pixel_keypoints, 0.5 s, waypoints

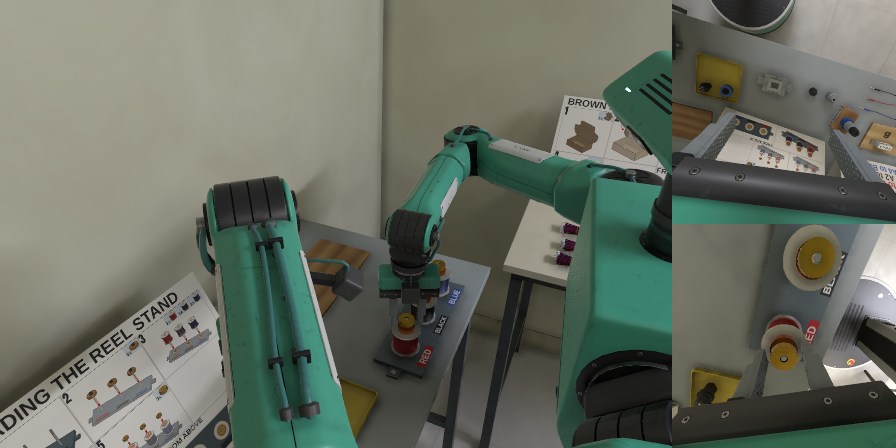R 140 187 1063, 3 84 54, 100 -2 -3, 40. L -70 168 614, 4 83 55, -37 52 -77, 110. Base. Camera 1644, -3 -83 -55

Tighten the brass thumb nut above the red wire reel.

R571569500564656475573624524 L426598500409785500462660500 B500500500
